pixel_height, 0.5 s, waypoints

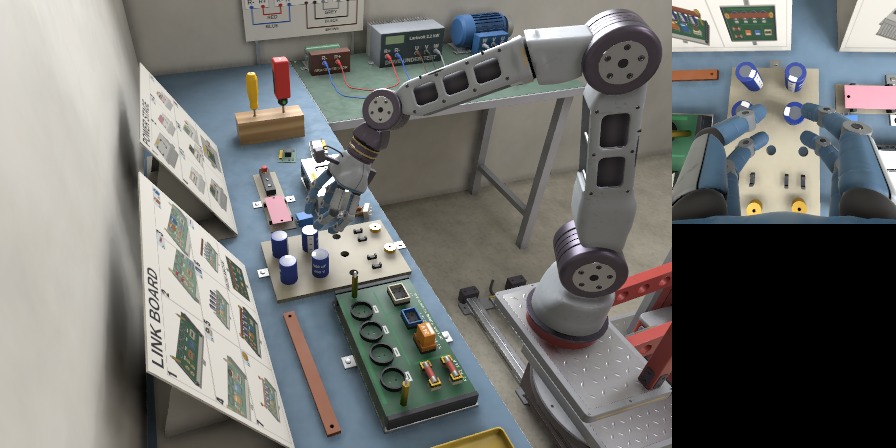R -29 627 818, -49 85 -20, -34 2 94, 38, tips 18 -27 147, 18 27 147, -18 27 147, -18 -27 147. Base. Camera 715, 0 62 79, 100 0 0

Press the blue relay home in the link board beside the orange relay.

R295194072499498506499t500500500i500501500m500500500r500500500 B500500500
